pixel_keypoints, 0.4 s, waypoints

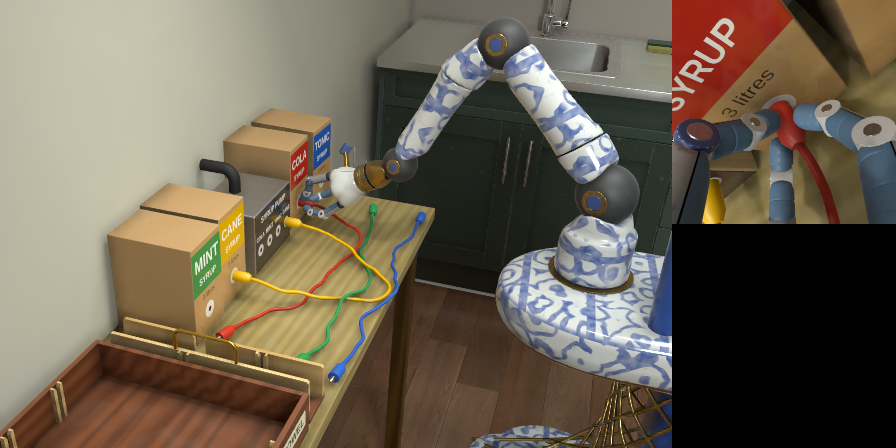R -62 -52 1749, -78 29 55, 57 69 45, 15, tips 0 -12 145, 16 7 146, -16 7 146. Camera 838, 2 -88 -47

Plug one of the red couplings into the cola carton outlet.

R517440498470452496480471499t500497499i503502499m497502499
